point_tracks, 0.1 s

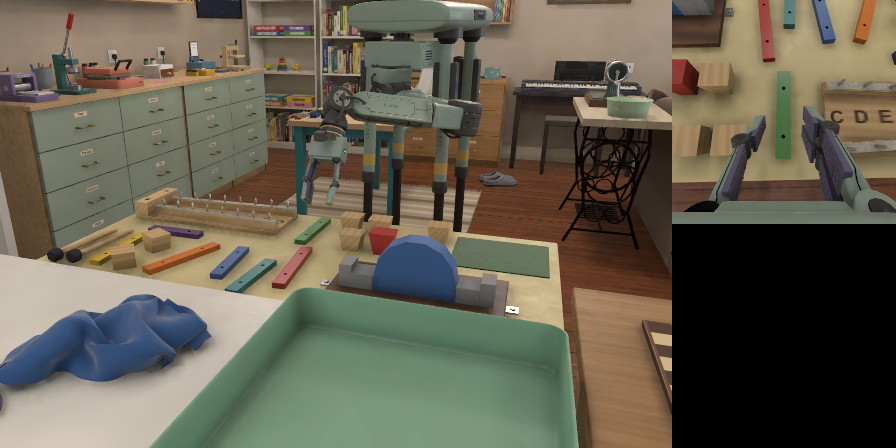R -42 -67 1337, -19 96 -21, -94 -12 33, 47. Base. Camera 471, 0 -94 -34
0: (327.5, 149.0, 1.362)
1: (330.7, 196.6, 1.326)
2: (305.1, 193.9, 1.348)
base: (0.000, 0.000, 0.000)

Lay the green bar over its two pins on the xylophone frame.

0: (326.1, 156.4, 1.359)
1: (327.9, 204.2, 1.324)
2: (304.9, 201.6, 1.344)
